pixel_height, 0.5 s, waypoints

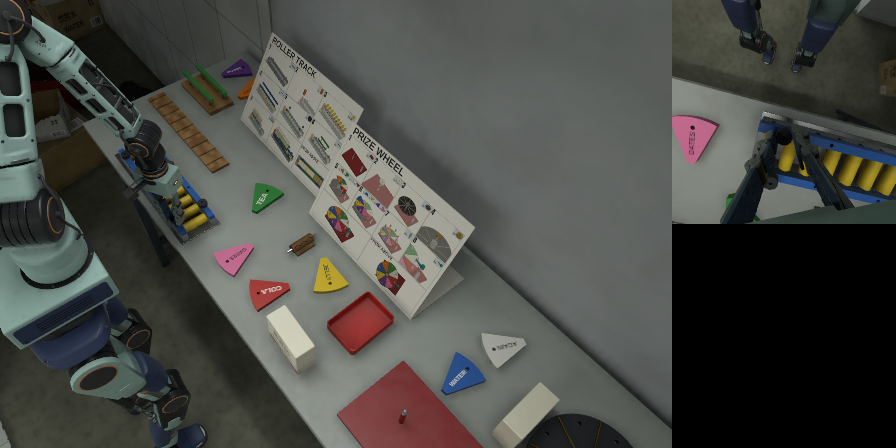R -417 1147 871, 0 100 1, -93 0 36, 25. Base. Camera 1223, 1 80 59, 100 -1 0

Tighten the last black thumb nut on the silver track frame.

R172214076500510501510 B500500500
